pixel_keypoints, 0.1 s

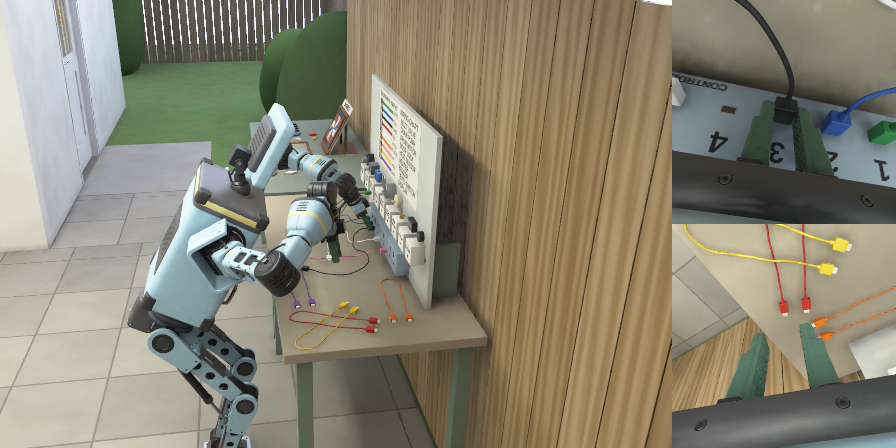R 2 97 2013, 21 90 37, 16 -41 90, 30. L 134 4 2683, 48 77 43, -15 -41 90, 19. Base. Camera 1160, 0 -91 -41

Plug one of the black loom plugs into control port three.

R492493500498551500501540500 L521466501535498498536501504 B500500500
